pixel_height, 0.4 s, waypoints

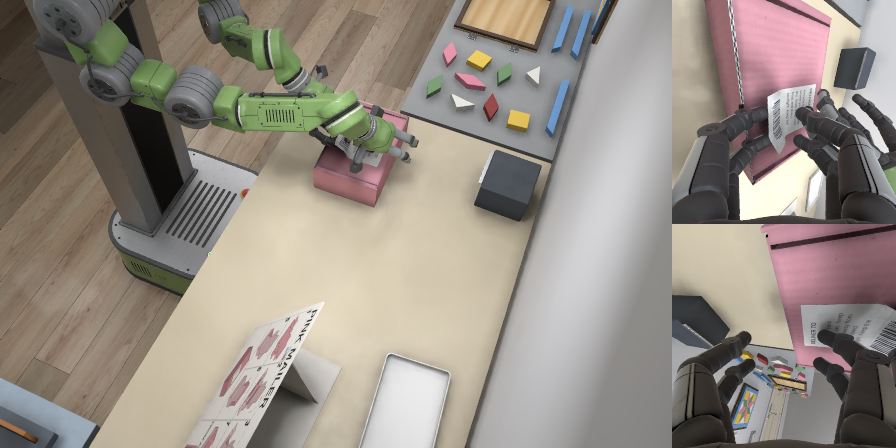R 149 1071 878, 47 81 36, -82 25 51, 73, tips 19 -44 146, 18 46 146, -18 44 147, -18 -44 147. L 41 1078 917, 62 74 -25, 69 -67 -27, 28, tips 18 20 147, 18 -24 146, -18 -22 146, -18 20 147. Base. Camera 1179, 2 85 53, 100 -2 0

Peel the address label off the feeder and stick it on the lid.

R390148098499500499504t500500500i500503501m500501500r500500500 L329127108500500500499t500500500i500502500m500501500r500500500 B500500500
